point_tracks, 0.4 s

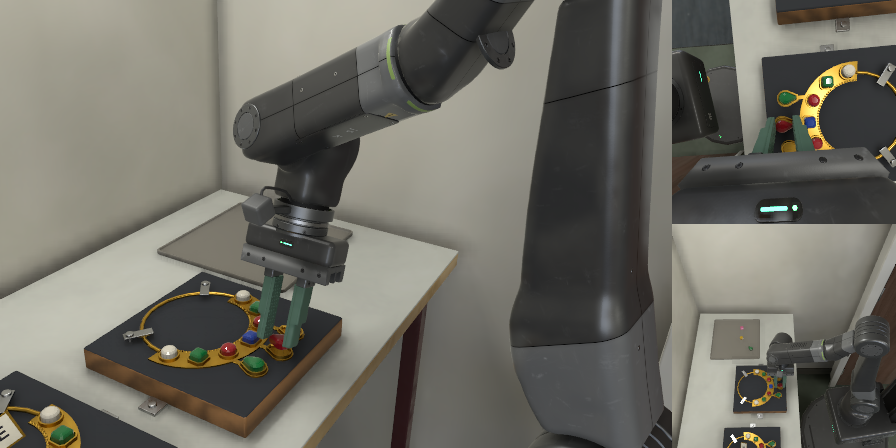R -66 125 740, -21 97 11, -89 -23 40, 24. Base. Camera 1286, 5 -91 -42
0: (298.3, 230.2, 0.727)
1: (294.1, 336.6, 0.732)
2: (261.6, 325.1, 0.749)
base: (0.000, 0.000, 0.000)

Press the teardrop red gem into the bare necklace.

0: (297.9, 235.0, 0.728)
1: (284.7, 337.9, 0.738)
2: (270.1, 332.7, 0.746)
